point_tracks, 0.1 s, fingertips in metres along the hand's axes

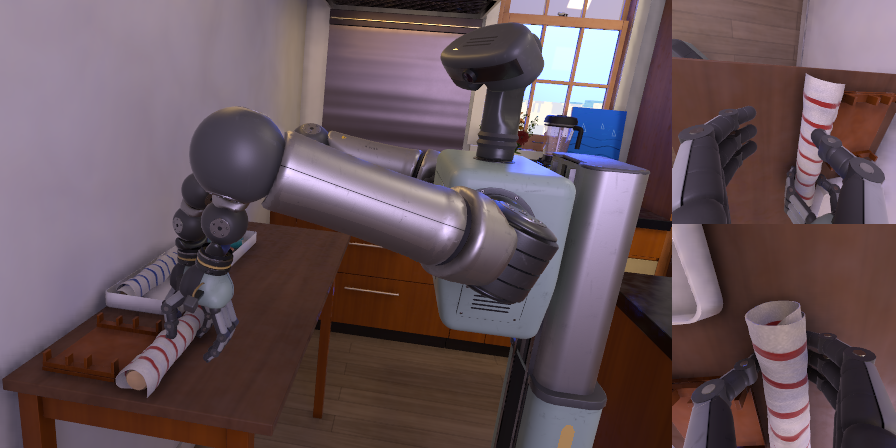R -320 220 1068, -8 96 27, 98 12 -13, 41, tips 0 -31 145, 23 28 147, 0 28 147, -23 28 147. L -257 207 869, -31 90 29, -94 -34 6, 63, tips 0 41 145, 23 -40 147, 0 -39 147, -23 -39 147. Base. Camera 545, 8 -96 -27
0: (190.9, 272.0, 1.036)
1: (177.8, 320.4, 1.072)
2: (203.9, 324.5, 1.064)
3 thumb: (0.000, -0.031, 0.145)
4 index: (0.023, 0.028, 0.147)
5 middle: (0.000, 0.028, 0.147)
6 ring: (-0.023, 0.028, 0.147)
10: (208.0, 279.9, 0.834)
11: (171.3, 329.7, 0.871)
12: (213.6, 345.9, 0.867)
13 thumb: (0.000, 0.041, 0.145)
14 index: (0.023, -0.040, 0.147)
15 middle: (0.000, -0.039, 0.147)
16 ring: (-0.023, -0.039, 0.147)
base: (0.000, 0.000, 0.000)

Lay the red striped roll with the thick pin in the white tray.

0: (195.4, 272.0, 1.035)
1: (185.3, 321.0, 1.070)
2: (205.2, 324.0, 1.064)
3 thumb: (0.000, -0.020, 0.142)
4 index: (0.023, 0.022, 0.145)
5 middle: (0.000, 0.023, 0.145)
6 ring: (-0.023, 0.022, 0.145)
10: (211.2, 280.8, 0.834)
11: (173.6, 330.2, 0.871)
12: (216.4, 347.0, 0.866)
13 thumb: (0.000, 0.042, 0.145)
15 middle: (0.000, -0.040, 0.147)
16 ring: (-0.023, -0.040, 0.147)
